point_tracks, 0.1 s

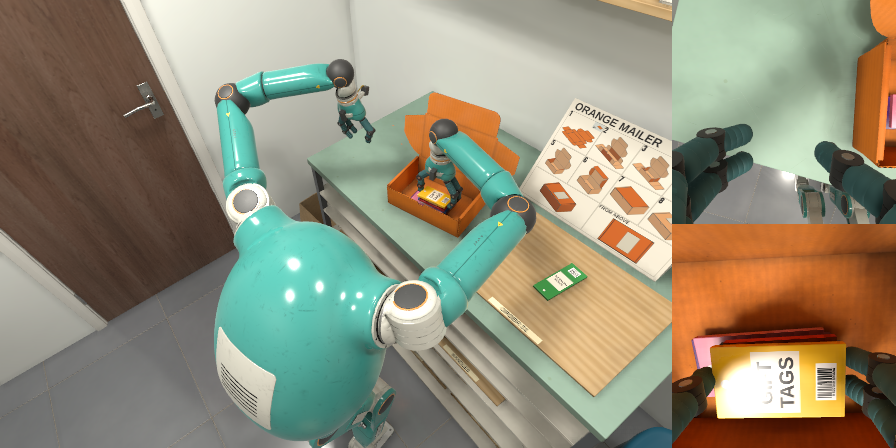R 306 -86 1258, 12 64 76, 75 44 -49, 91, tips 0 -58 146, 12 50 146, -12 49 147. L 73 -270 1271, 26 50 82, 74 44 -51, 45, tips 0 31 146, 12 -31 146, -12 -31 147. Base. Camera 979, -12 -65 -75
0: (439.4, 164.8, 1.167)
1: (420.8, 187.2, 1.285)
2: (453.0, 202.1, 1.231)
3: (0.000, -0.058, 0.146)
4: (0.012, 0.050, 0.146)
5: (-0.012, 0.049, 0.147)
10: (349.6, 105.3, 1.172)
11: (367.1, 137.9, 1.254)
12: (350.7, 130.7, 1.287)
13: (0.000, 0.031, 0.146)
14: (0.012, -0.031, 0.146)
15: (-0.012, -0.031, 0.147)
base: (0.000, 0.000, 0.000)

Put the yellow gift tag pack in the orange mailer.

0: (439.5, 164.8, 1.167)
1: (420.9, 187.3, 1.285)
2: (453.0, 202.2, 1.231)
3: (0.000, -0.059, 0.146)
4: (0.012, 0.051, 0.146)
5: (-0.012, 0.050, 0.147)
10: (349.6, 105.3, 1.172)
11: (367.2, 137.9, 1.254)
12: (350.7, 130.7, 1.287)
13: (0.000, 0.031, 0.145)
15: (-0.012, -0.030, 0.147)
